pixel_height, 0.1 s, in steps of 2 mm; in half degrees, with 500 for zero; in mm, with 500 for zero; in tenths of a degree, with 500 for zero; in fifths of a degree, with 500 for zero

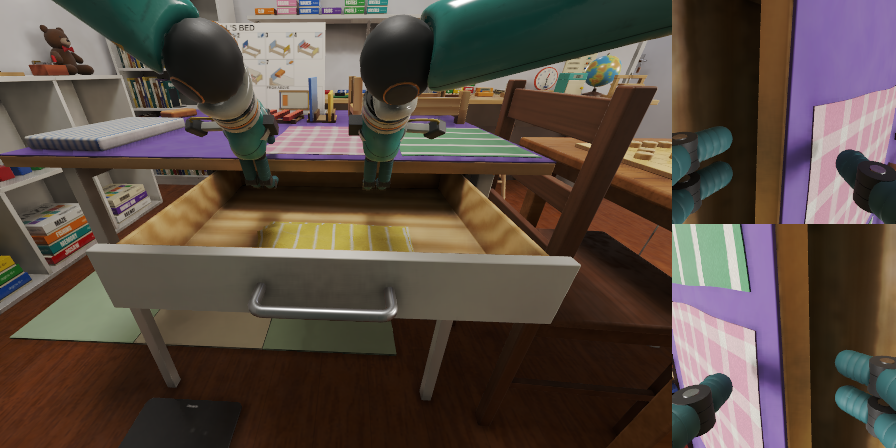R 68 136 488, 4 62 79, -3 79 -61, 61, tips 0 -40 146, 12 38 147, -12 39 146. L -122 137 499, 2 62 79, 2 -79 62, 61, tips 0 40 145, 12 -39 147, -12 -39 147. Base. Head 3 29. Camera 918, 0 48 88, 100 0 0

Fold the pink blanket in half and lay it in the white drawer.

R373158391500500500501t500500500i500500500m500500500 L268157390500500500501t500500500i500500500 B500500500 E500499
